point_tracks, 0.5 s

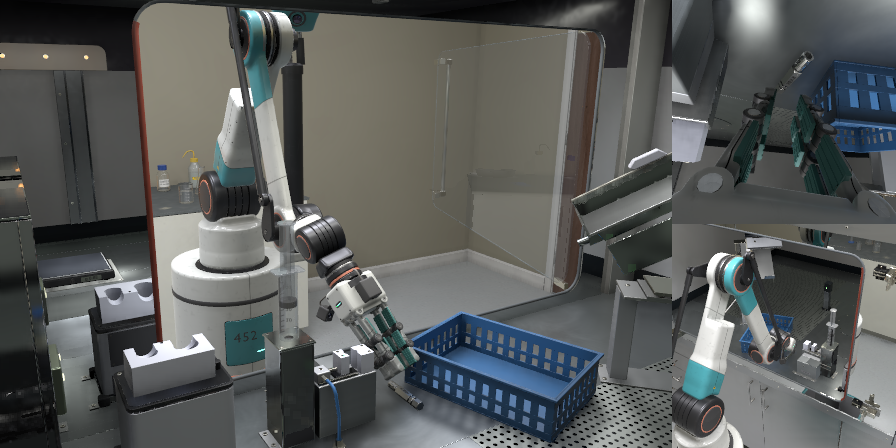R 103 232 973, 52 81 -28, 72 -25 65, 26. Camera 1399, 0 -97 -24
0: (358.1, 299.6, 1.006)
1: (386.7, 364.5, 0.958)
2: (404.5, 353.6, 0.988)

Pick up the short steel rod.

0: (361.7, 305.9, 1.010)
1: (390.0, 371.1, 0.961)
2: (407.9, 360.1, 0.991)
